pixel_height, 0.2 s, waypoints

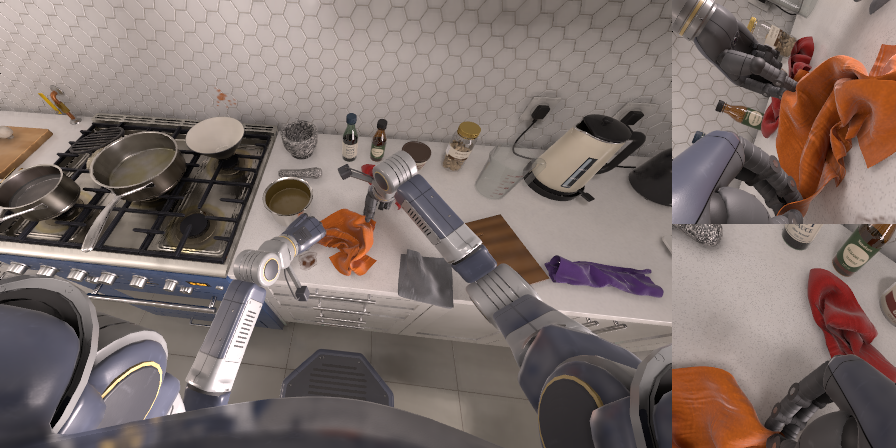R 93 605 411, -15 94 -29, 18 32 93, 0, tips 16 41 123, 23 53 125, 6 52 124, -10 43 56, -22 42 51. L -66 613 354, -5 86 51, -78 28 -56, 0, tips 17 -41 123, 23 -54 124, 8 -48 125, -10 -43 56, -22 -42 51. Base. Head 6 57. Camera 1095, 0 84 54, 100 0 0

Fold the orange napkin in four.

R370211514508489498500t501517493i498490496m499493497r500500500l500500500 L313233506499503497500t501482493i498508497m497509495r500500500l500500500 B500500500
